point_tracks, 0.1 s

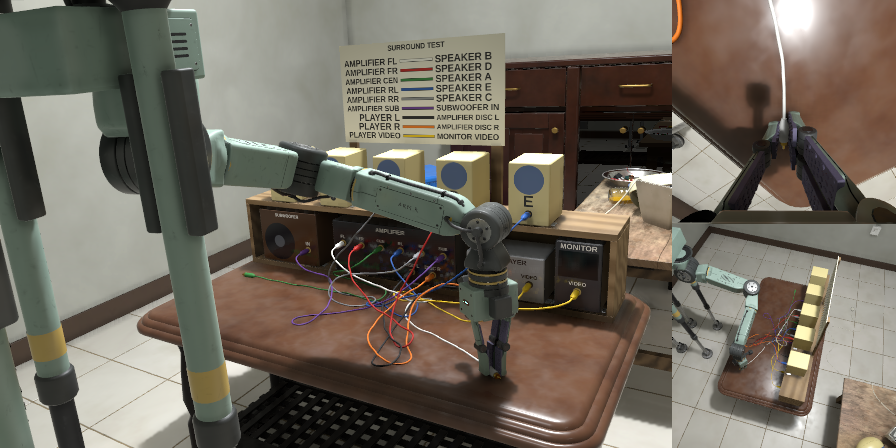R 267 240 1048, 9 97 24, 95 -16 28, 11. Base. Camera 562, -8 -96 -28
0: (487.4, 296.9, 1.019)
1: (481.5, 363.8, 1.044)
2: (497.1, 359.9, 1.052)
base: (0.000, 0.000, 0.000)

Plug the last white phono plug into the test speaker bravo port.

0: (487.4, 295.5, 1.019)
1: (484.3, 361.8, 1.045)
2: (494.4, 359.3, 1.050)
